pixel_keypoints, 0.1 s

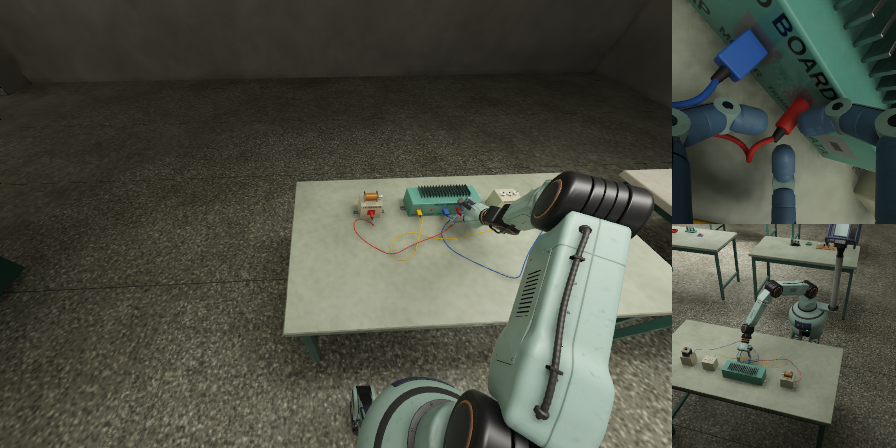R 512 -43 924, -6 -12 99, 90 -43 0, 25, tips 0 -21 133, 17 10 133, -18 10 133. Base. Camera 735, 0 -62 -78

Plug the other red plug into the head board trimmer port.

R643486494616487495629478495t500499500i503501500m498501500 B500500500
